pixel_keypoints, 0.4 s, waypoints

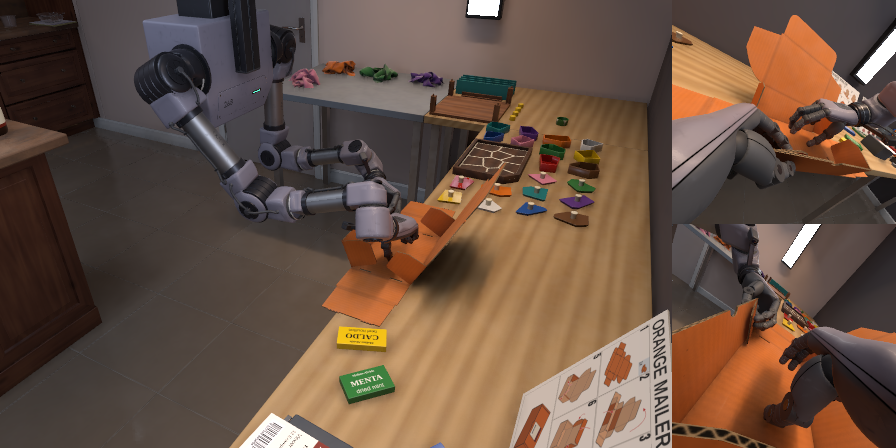R 157 57 1269, 19 67 72, 51 -69 51, 61, tips 15 9 124, 24 85 125, 5 85 125, -11 40 66, -27 38 59. L 120 -24 1369, -38 76 -53, -91 -21 35, 10, tips 15 -36 124, 21 -58 124, 5 -64 125, -12 -43 56, -28 -40 51. Base. Camera 1551, 0 -86 -51

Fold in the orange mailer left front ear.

R555485500551550499566513502t500493499i500501500m500501500r500500500l500500500 L561438505542481506555486504t500507500i501493500m500493500r500501502l500501501
